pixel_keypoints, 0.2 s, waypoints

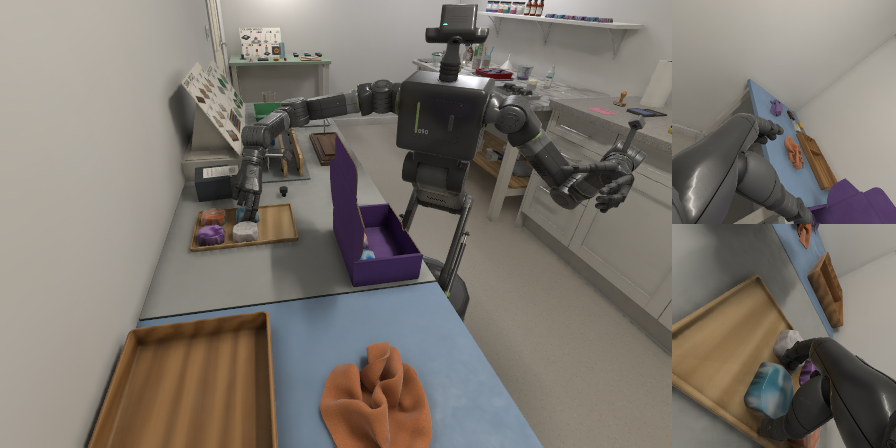R -266 -40 1083, -34 84 42, 25 52 -82, 75, tips 15 2 124, 24 92 125, 6 92 125, -10 40 66, -21 39 59. L 546 -95 791, -99 13 -10, -16 -56 82, 96, tips 15 12 123, 21 -106 124, 4 -106 125, -13 -107 122, -28 -104 102. Base. Camera 590, 1 -84 -54

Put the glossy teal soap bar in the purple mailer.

R421427504411473494412488514t500513500i500487500m500488500r500500500l501500499 L794425500 B500500500
